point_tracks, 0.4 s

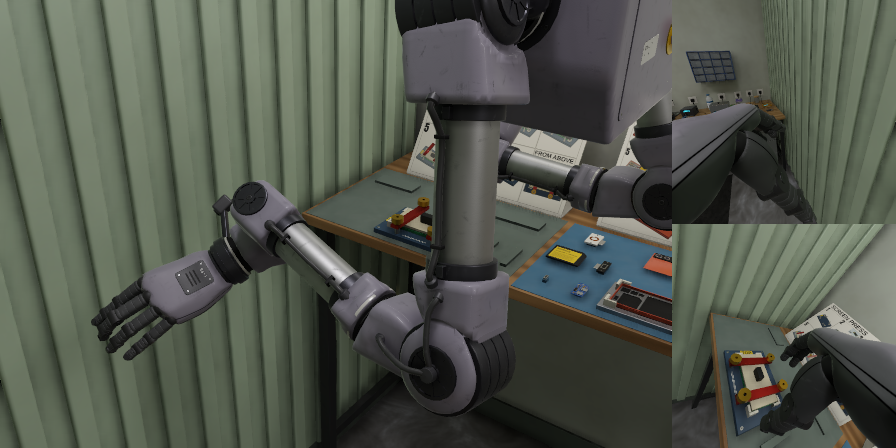R 232 -78 1449, -8 79 61, -15 -62 77, 79, tips 15 0 124, 25 94 125, 5 94 125, -11 40 66, -27 38 60. L -263 125 982, -57 59 56, 63 -12 77, 96, tips 15 12 123, 26 -105 124, 5 -106 125, -16 -106 122, -40 -102 103. Base. Camera 1630, -1 -88 -47
0: (462.9, 131.6, 1.376)
1: (458.6, 198.4, 1.411)
2: (445.0, 169.8, 1.487)
3: (0.015, 0.000, 0.124)
4: (0.025, 0.094, 0.125)
5: (0.005, 0.094, 0.125)
6: (-0.011, 0.040, 0.066)
7: (-0.027, 0.038, 0.060)
10: (180.3, 265.7, 0.914)
11: (174.5, 306.7, 1.027)
12: (102.4, 325.2, 0.938)
13: (0.015, 0.012, 0.123)
14: (0.026, -0.105, 0.124)
15: (0.005, -0.106, 0.125)
16: (-0.016, -0.106, 0.122)
17: (-0.040, -0.102, 0.103)
base: (0.000, 0.000, 0.000)

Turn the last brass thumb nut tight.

0: (476.5, 124.8, 1.350)
1: (473.3, 190.9, 1.398)
2: (448.7, 159.4, 1.463)
3: (0.015, -0.001, 0.124)
5: (0.005, 0.095, 0.125)
10: (180.3, 265.6, 0.914)
11: (174.4, 306.6, 1.027)
12: (102.3, 325.1, 0.938)
